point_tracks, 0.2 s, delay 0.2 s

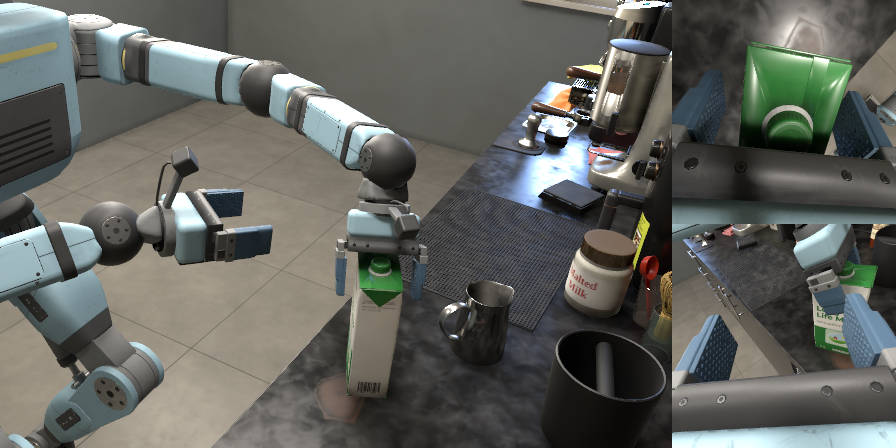R -117 -4 885, 88 -9 47, 45 47 -76, 94. L 59 87 926, -7 99 8, -100 -7 -4, 94. Camera 1595, 8 -87 -49
0: (154.6, 228.6, 0.829)
1: (231.4, 200.6, 0.928)
2: (262.1, 241.1, 0.842)
10: (383.9, 199.5, 0.916)
11: (336.2, 283.7, 0.923)
12: (418.4, 288.7, 0.928)

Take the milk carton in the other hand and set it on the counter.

0: (154.6, 228.5, 0.829)
1: (231.4, 200.6, 0.928)
2: (262.1, 241.0, 0.842)
10: (383.9, 199.5, 0.916)
11: (350.3, 284.6, 0.924)
12: (404.4, 287.9, 0.928)
